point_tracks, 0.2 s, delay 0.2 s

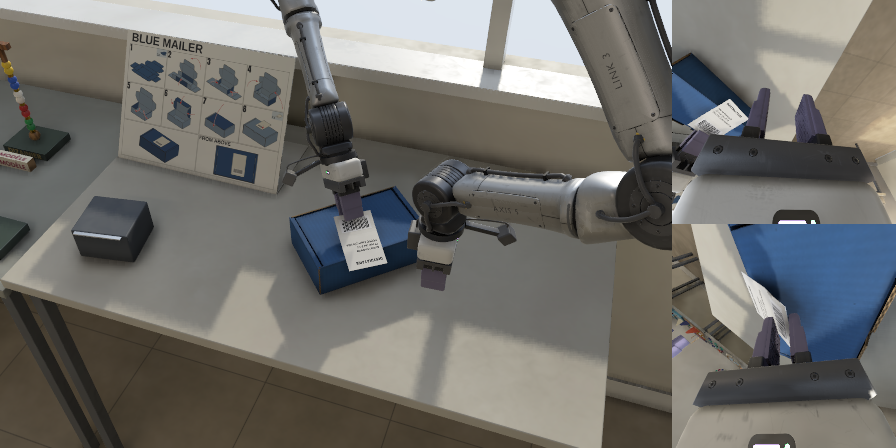R 29 -24 1302, 22 95 23, -32 -15 93, 15. L 162 79 1097, 2 73 69, -28 66 -69, 34. Base. Camera 1778, -2 -73 -69
0: (336.0, 150.6, 1.275)
1: (353.0, 212.1, 1.286)
2: (346.7, 209.7, 1.319)
10: (441.1, 217.4, 1.015)
11: (431.6, 283.3, 1.078)
12: (437.6, 259.7, 1.116)
base: (0.000, 0.000, 0.000)

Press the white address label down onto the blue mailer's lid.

0: (331.0, 152.0, 1.309)
1: (352.3, 209.3, 1.286)
2: (347.4, 212.0, 1.320)
10: (441.0, 217.3, 1.015)
11: (431.6, 283.3, 1.078)
12: (437.6, 259.7, 1.116)
